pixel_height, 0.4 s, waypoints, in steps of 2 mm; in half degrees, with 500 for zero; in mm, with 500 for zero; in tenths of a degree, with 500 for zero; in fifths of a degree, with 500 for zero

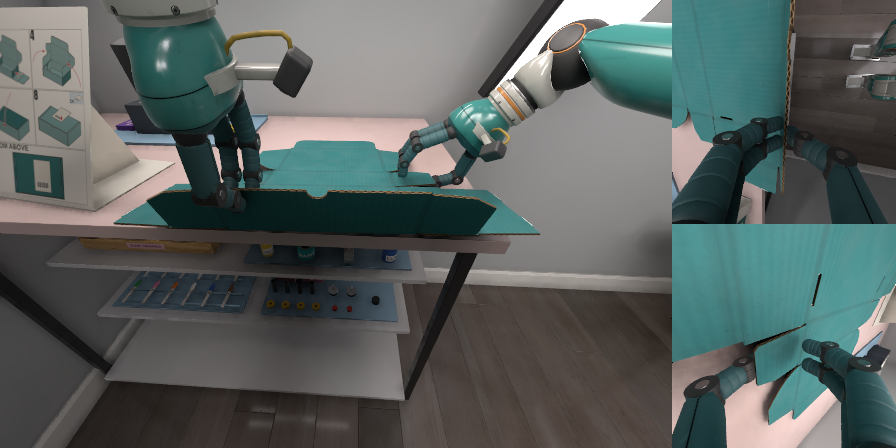R 141 213 411, -62 77 18, -78 -62 -2, 39, tips 0 -29 145, 12 28 146, -12 27 146. L -101 140 227, -1 98 20, -5 20 -98, 0, tips 0 7 145, 12 -7 146, -12 -7 146. Base. Head 0 38. Camera 1047, 0 62 79, 100 0 0

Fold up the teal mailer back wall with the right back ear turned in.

R410174417500500500501t500500500i500500500m500500500 L242230432511500499501t500480488i500516492m500514493
